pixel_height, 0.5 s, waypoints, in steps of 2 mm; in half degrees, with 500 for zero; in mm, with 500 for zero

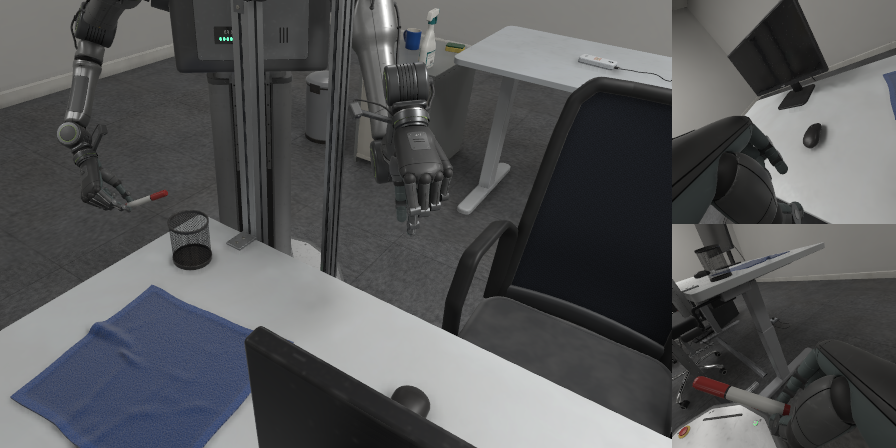R -546 868 1322, 73 68 1, -8 10 -99, 4, tips 18 41 147, 19 71 149, 8 54 75, -12 51 66, -26 50 60. L 152 543 812, 3 98 -17, -18 17 97, 24, tips 18 -27 148, 18 -84 149, 7 -52 88, -12 -48 79, -25 -46 71. Camera 1482, 3 56 82, 100 -5 0

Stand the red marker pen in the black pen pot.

R108196350459439506496t501508498i501492498m500499501r500500500l501499501 L406220470500500500499t500500499i500500500m500500500r500500500l500500500
